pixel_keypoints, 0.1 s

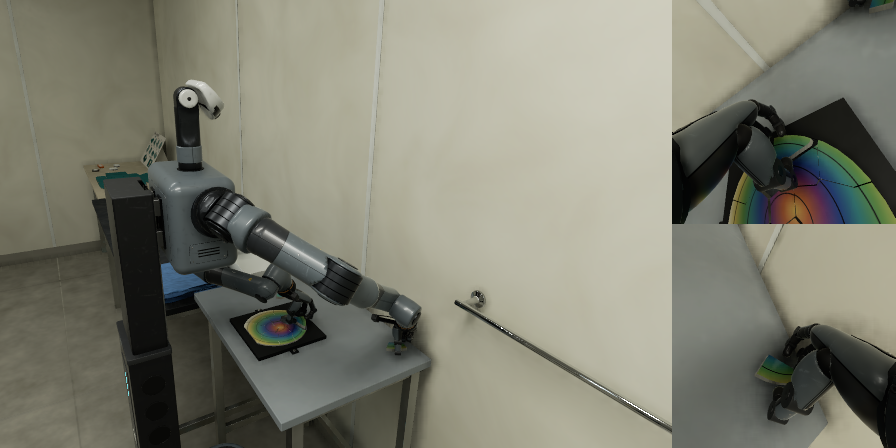R 202 395 1422, -4 94 35, 26 -32 91, 31, tips 17 14 108, 27 78 110, 6 44 75, -13 41 66. L -125 333 1515, -12 95 29, -69 13 -71, 19, tips 17 -22 108, 26 -69 109, 6 -45 63, -14 -43 56. Base. Camera 854, 4 -94 -34

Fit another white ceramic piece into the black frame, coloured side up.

R565633499560690496562673502t500500500i500500500m500500500r500500499 L466598501461646504466643497t504482493i499518491m500500500r500500500 B500500500
